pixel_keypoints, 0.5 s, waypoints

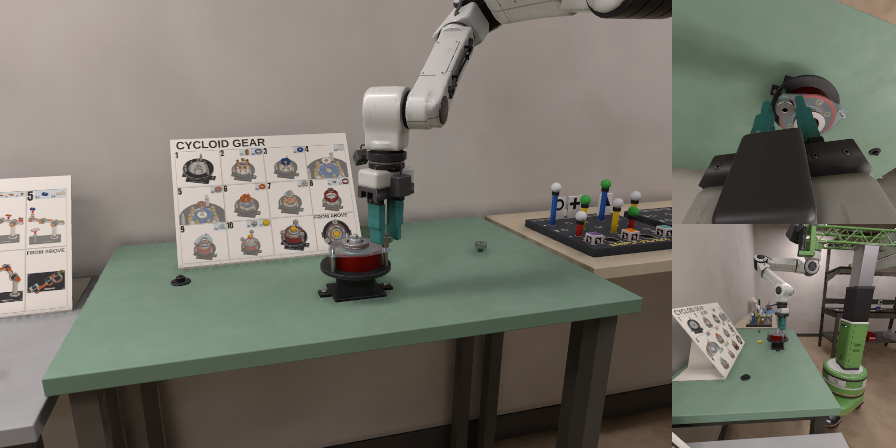R 91 19 910, 1 96 27, -77 18 -61, 33. Base. Camera 389, -1 -96 -28

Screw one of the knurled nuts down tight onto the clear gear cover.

R548417500550512491545516509 B500500500
